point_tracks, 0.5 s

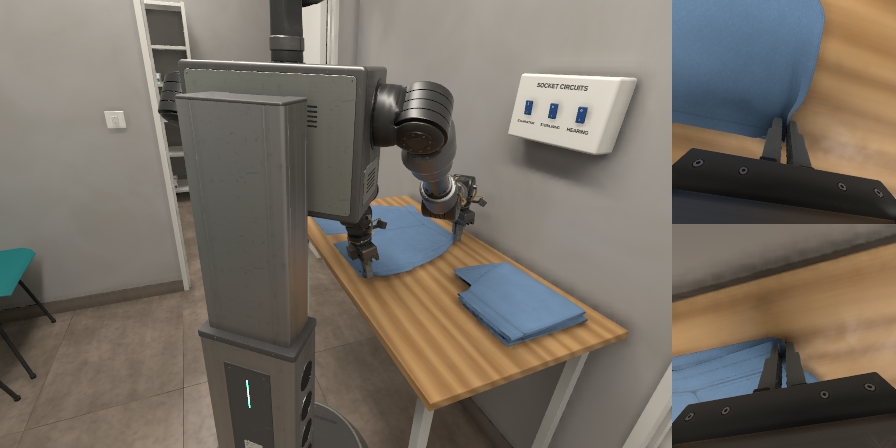R 458 49 1328, 5 89 45, 37 40 -84, 7. L 99 150 1076, 22 84 49, 37 39 -84, 8. Base. Camera 1397, 3 -91 -41
0: (459.0, 207.0, 1.274)
1: (453.3, 234.3, 1.339)
2: (458.0, 237.4, 1.316)
10: (360.1, 239.8, 1.017)
11: (369.2, 274.2, 1.064)
12: (365.1, 269.5, 1.088)
base: (0.000, 0.000, 0.000)

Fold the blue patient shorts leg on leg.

0: (458.8, 204.2, 1.273)
1: (453.0, 231.6, 1.339)
2: (457.9, 234.7, 1.316)
10: (359.2, 233.8, 1.017)
11: (368.5, 268.5, 1.064)
12: (364.4, 264.1, 1.087)
